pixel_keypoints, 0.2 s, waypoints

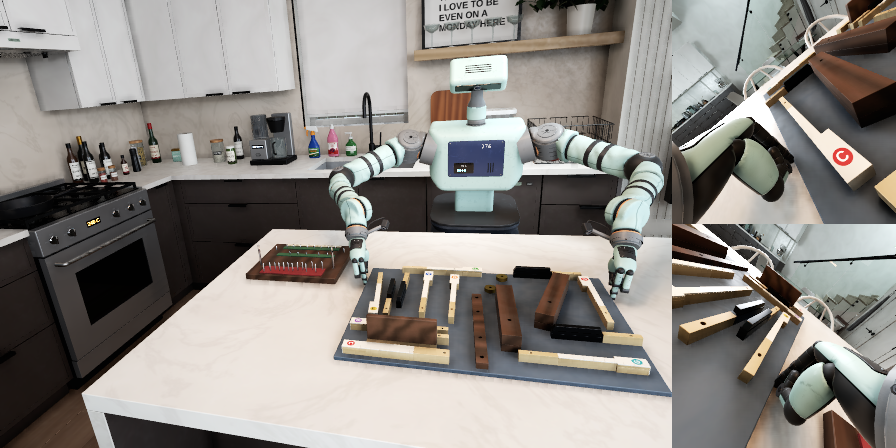R 79 152 1163, 21 96 17, -29 23 -93, 0, tips 17 37 67, 14 44 106, 5 37 63. L 644 163 994, -12 96 27, 27 -23 94, 0, tips 17 -37 68, 14 -45 106, 5 -36 63. Base. Camera 1450, -8 -94 -33

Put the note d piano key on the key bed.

R524515515534575514532579515t500500500i503487495m500500500 L782525522765593522768598523t500500500i502513495m500500500 B500500500
